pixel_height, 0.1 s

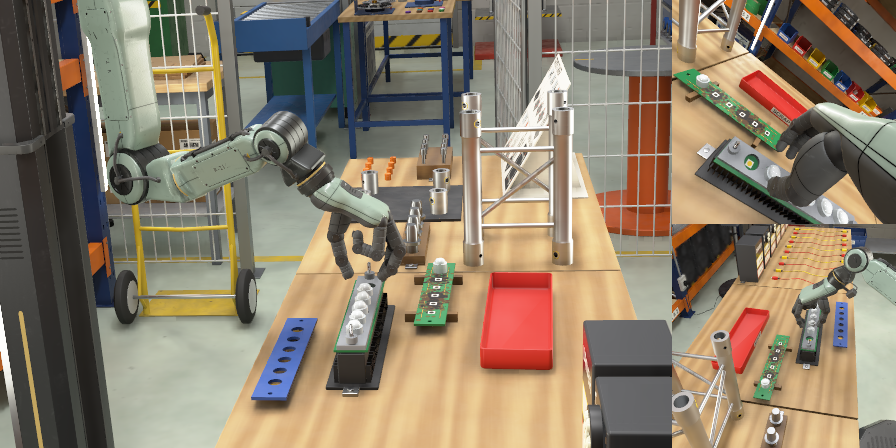R 13 625 1746, 0 100 0, 99 0 -13, 40, tips 19 27 149, 31 86 150, 8 85 150, -14 51 73. Camera 736, -2 30 95, 100 6 0

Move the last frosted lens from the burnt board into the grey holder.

R380257117500500500504t500498500i500502500m500502500r500499505
